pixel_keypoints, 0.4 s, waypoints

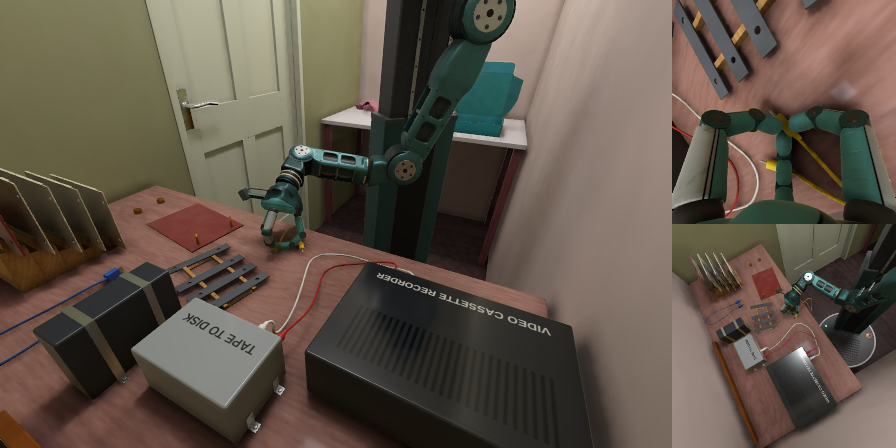R -146 62 731, -16 99 4, 26 1 97, 11, tips 0 -12 133, 13 8 135, -12 7 135. Base. Camera 438, 1 -85 -52

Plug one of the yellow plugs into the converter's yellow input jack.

R447429466439505451443506437t500502499i491495494m509495494 B500500500
